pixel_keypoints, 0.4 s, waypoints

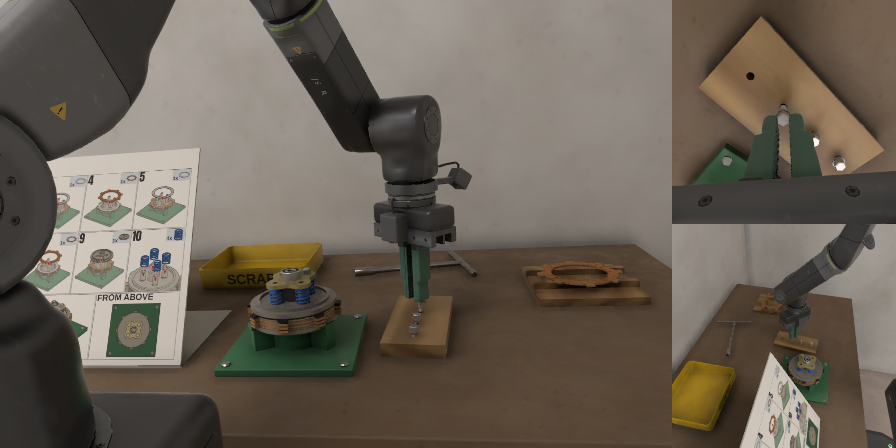R 111 91 754, 8 98 21, 59 12 -80, 8. Base. Camera 1128, -8 -97 -21

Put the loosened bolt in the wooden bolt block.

R575482503575606499585612508 B500500500
